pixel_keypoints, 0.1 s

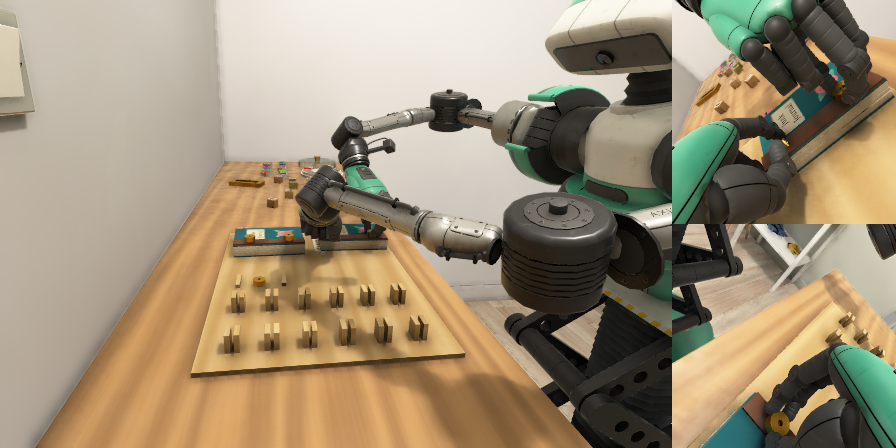R 79 12 845, -2 97 26, 42 24 -87, 12, tips 12 31 124, 24 57 125, 7 60 125, -10 43 56, -22 42 50. L -18 53 801, -4 83 56, 2 56 -83, 0, tips 33 -78 95, 29 -112 120, 5 -40 64, -10 -37 58, -22 -38 54. Base. Camera 330, 3 -95 -32

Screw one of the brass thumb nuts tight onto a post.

R538422501534505494537508506t507523493i498490496m499488495r500499500l500500500 L492464505490546502490537502t501500500i499507503m500500500r500500500l500500500 B500500500
